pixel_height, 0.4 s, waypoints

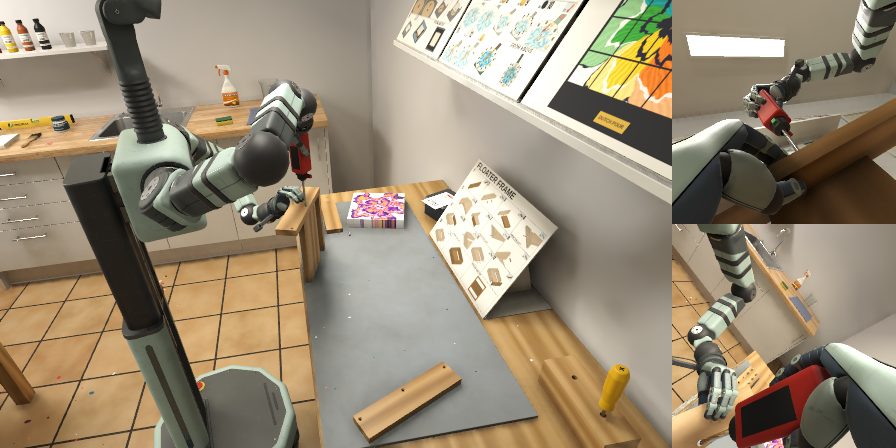R -137 416 1041, -4 99 14, -24 -15 96, 25, tips -17 18 96, 19 49 103, 6 61 104, -12 61 102. L -152 585 1066, 72 1 -69, 0 100 0, 12, tips 10 -26 104, 14 -51 105, 2 -51 105, -11 -51 102. Base. Camera 816, -3 53 85, 100 7 0

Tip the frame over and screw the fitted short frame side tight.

R294150406499502502487t533547479i498481490m498484495r501493498 L296204231500500500488t506466482i503520491m502509496r500504499 B500500500
